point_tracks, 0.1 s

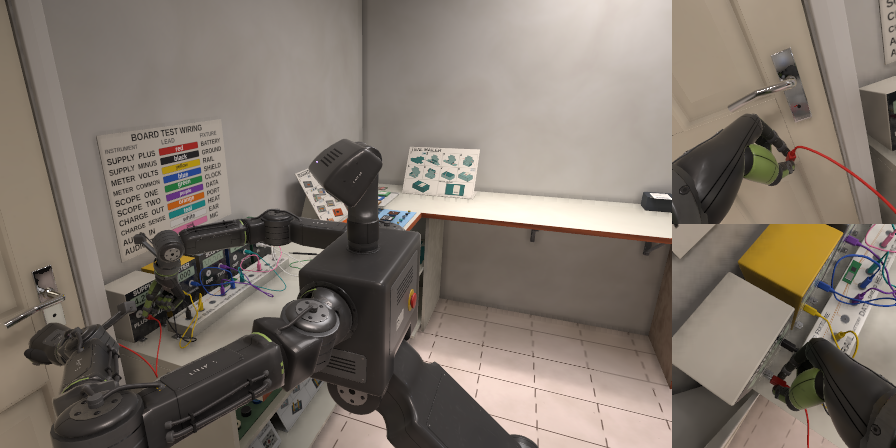R -504 243 1145, -49 87 -10, 22 23 95, 2, tips 15 34 124, 16 56 126, 7 45 62, -10 43 56, -22 42 51. L -567 273 883, -33 62 71, 85 52 -6, 1, tips 15 -35 125, 16 -55 126, 6 -45 63, -10 -43 56, -22 -42 51. Base. Camera 665, -2 -95 -32
0: (172.0, 273.7, 1.157)
1: (146.1, 312.6, 1.135)
2: (151.2, 312.8, 1.156)
3: (0.015, 0.034, 0.124)
4: (0.016, 0.056, 0.126)
5: (0.007, 0.045, 0.062)
6: (-0.010, 0.043, 0.056)
7: (-0.022, 0.042, 0.051)
10: (55.4, 328.0, 0.798)
11: (67.3, 356.3, 0.883)
12: (59.2, 351.0, 0.884)
13: (0.015, -0.035, 0.125)
14: (0.016, -0.055, 0.126)
15: (0.006, -0.045, 0.063)
16: (-0.010, -0.043, 0.056)
17: (-0.022, -0.042, 0.051)
base: (0.000, 0.000, 0.000)

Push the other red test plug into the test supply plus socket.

0: (170.8, 273.4, 1.153)
1: (146.0, 312.7, 1.134)
2: (151.2, 313.0, 1.153)
3: (0.016, 0.042, 0.122)
4: (0.017, 0.047, 0.122)
5: (0.007, 0.045, 0.063)
7: (-0.022, 0.041, 0.051)
10: (55.4, 328.0, 0.798)
11: (67.1, 356.2, 0.883)
12: (59.3, 351.1, 0.884)
13: (0.017, -0.055, 0.117)
14: (0.020, -0.035, 0.117)
16: (-0.010, -0.042, 0.056)
